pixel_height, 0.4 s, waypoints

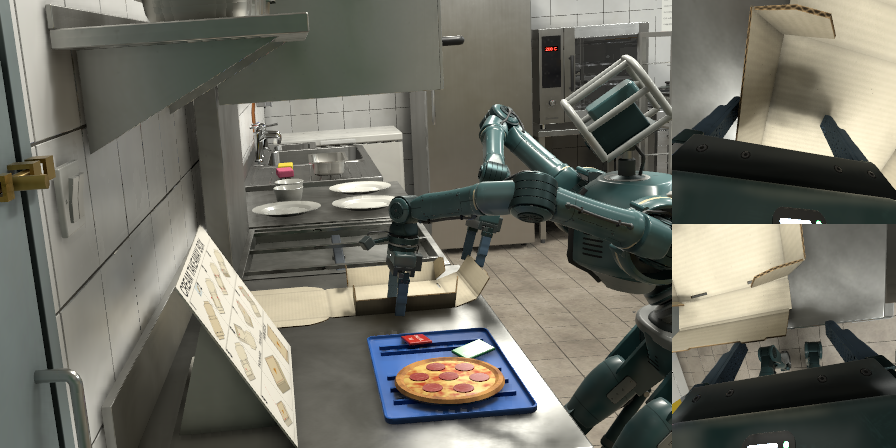R 297 523 1912, -30 94 -15, -12 12 99, 110. L 95 559 1717, -16 99 -3, -8 1 100, 110. Base. Camera 575, -1 21 98, 100 7 0

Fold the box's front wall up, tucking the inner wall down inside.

R445255063473478497500 L396306007496501498501 B500500500
